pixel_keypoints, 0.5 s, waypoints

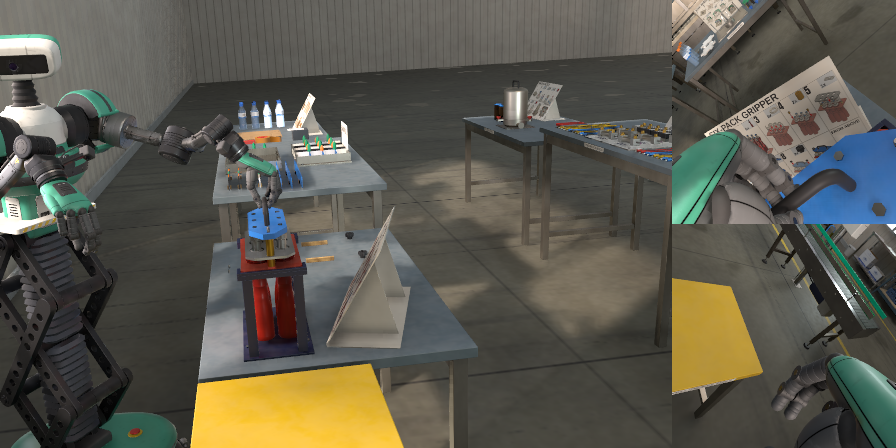R -509 44 1374, 6 96 28, 75 14 -64, 31, tips 15 24 124, 24 70 125, 6 70 125, -10 40 66, -21 39 60. L -184 -55 1767, 5 95 31, -99 7 -7, 6, tips 16 -35 124, 21 -56 126, 3 -56 125, -13 -58 121, -28 -52 109. Base. Camera 799, -5 -96 -28

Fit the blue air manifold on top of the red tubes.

R240445500242528501257534499t500500501i500500500m499499499r500500500l500500500 L425401500422469500435467500t500502500i500498500m500499500r500499500l500498500 B500500500
